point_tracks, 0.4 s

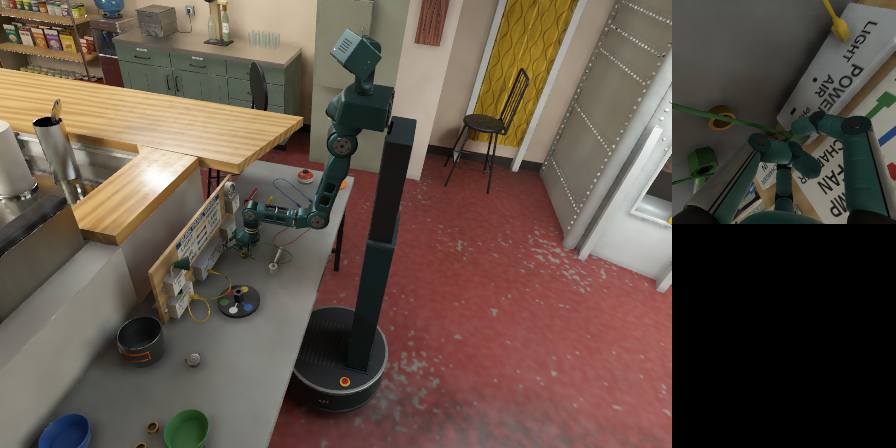R -451 102 1764, -71 46 53, -67 -66 -33, 27, tips 0 29 107, 16 9 137, -15 9 137. Base. Camera 1269, 8 -79 -61
0: (247.2, 234.2, 1.701)
1: (234.6, 250.2, 1.772)
2: (226.3, 243.2, 1.757)
3: (0.000, 0.029, 0.107)
4: (0.016, 0.009, 0.137)
5: (-0.015, 0.009, 0.137)
base: (0.000, 0.000, 0.000)

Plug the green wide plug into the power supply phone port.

0: (244.2, 235.0, 1.707)
1: (234.6, 252.4, 1.780)
2: (228.5, 248.4, 1.773)
4: (-0.006, -0.003, 0.118)
5: (0.005, -0.003, 0.118)
